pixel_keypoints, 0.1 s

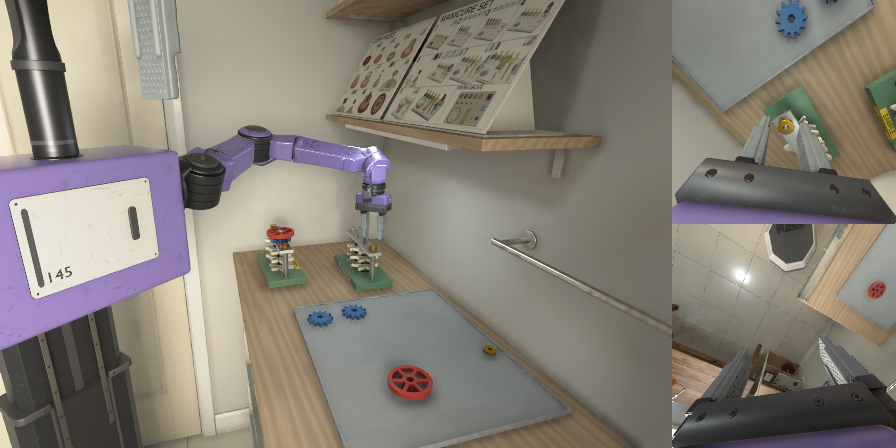R -148 -84 226, -1 95 30, 55 -25 80, 94. L 111 28 1181, 2 96 29, -89 -12 44, 38. Base. Camera 572, 1 -95 -30

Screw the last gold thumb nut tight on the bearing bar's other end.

R194061501 L529463468524525460544524464
